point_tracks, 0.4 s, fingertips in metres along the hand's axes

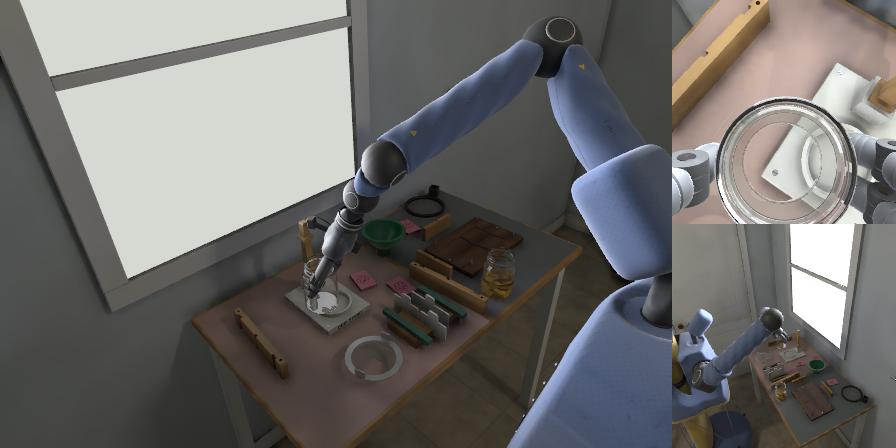R -36 130 1135, -34 72 61, 33 -51 79, 76, tips 0 -50 176, 15 48 178, -15 47 178. Base. Camera 880, -7 -85 -53
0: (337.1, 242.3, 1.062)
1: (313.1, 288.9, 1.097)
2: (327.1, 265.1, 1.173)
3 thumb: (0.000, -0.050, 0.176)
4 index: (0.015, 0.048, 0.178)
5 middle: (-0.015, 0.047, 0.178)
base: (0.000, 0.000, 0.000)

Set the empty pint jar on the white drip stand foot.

0: (337.6, 241.6, 1.066)
1: (315.1, 286.0, 1.108)
2: (327.1, 266.0, 1.172)
3 thumb: (0.000, -0.026, 0.172)
4 index: (0.015, 0.030, 0.176)
5 middle: (-0.015, 0.029, 0.176)
